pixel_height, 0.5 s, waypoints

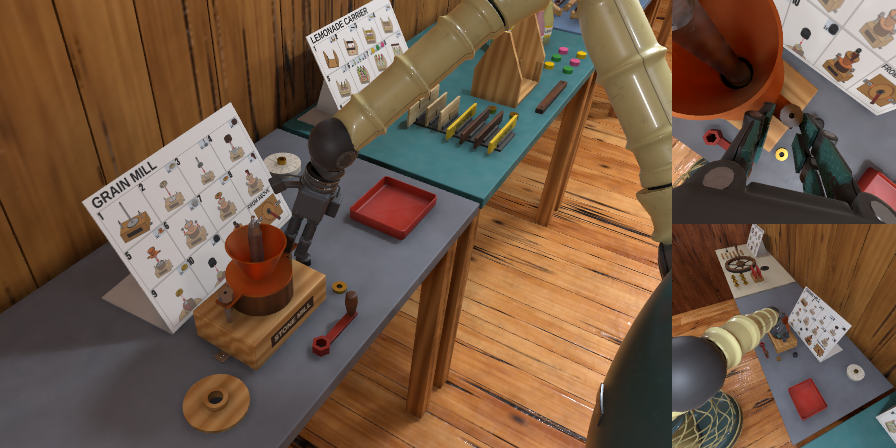R -72 756 877, -30 95 6, 20 0 98, 35. Base. Camera 903, 0 63 77, 100 0 0

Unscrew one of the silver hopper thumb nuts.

R296237147499480500465 B500500500
